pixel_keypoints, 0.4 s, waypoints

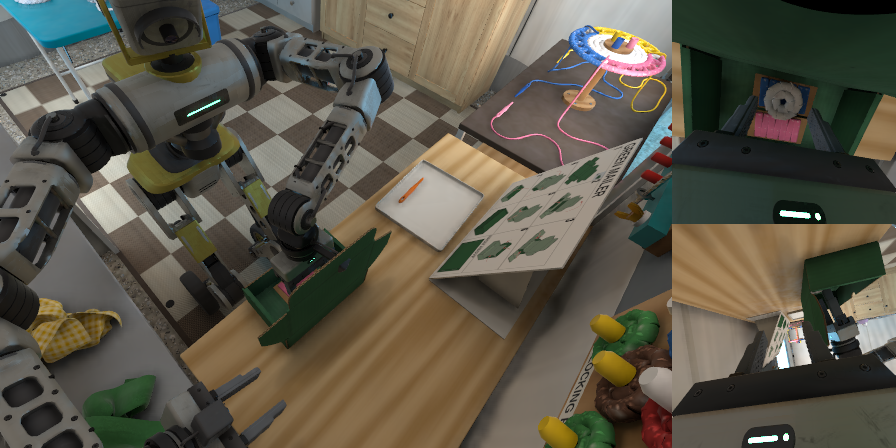R -104 245 484, 58 -15 80, -69 -61 39, 50. L -49 127 680, 10 70 71, -73 54 -43, 70. Base. Camera 687, 6 -57 -82

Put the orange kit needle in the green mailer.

R350836500 L478487479468569484503534480 B500500500
